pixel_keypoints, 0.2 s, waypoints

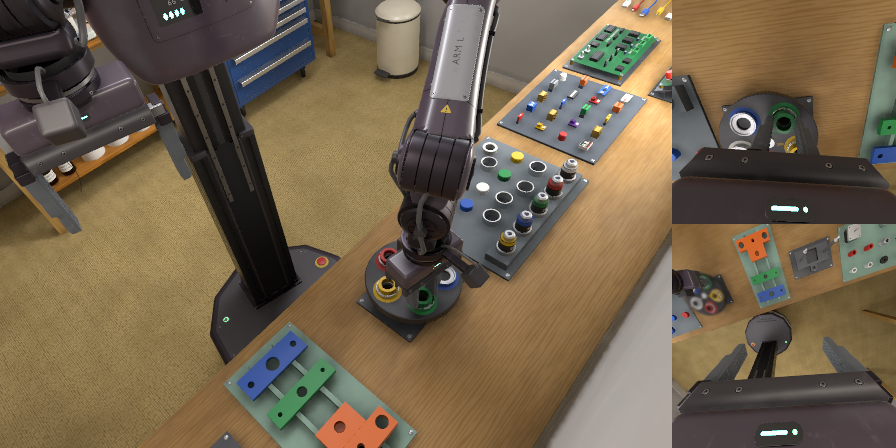R -216 -33 482, 10 64 76, -83 48 -29, 110. L 140 113 756, 10 64 76, -81 49 -31, 30. Base. Camera 1581, -10 -64 -76

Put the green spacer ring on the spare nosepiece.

R229302500349409500230494500 L587536502569617500598587504 B500500500
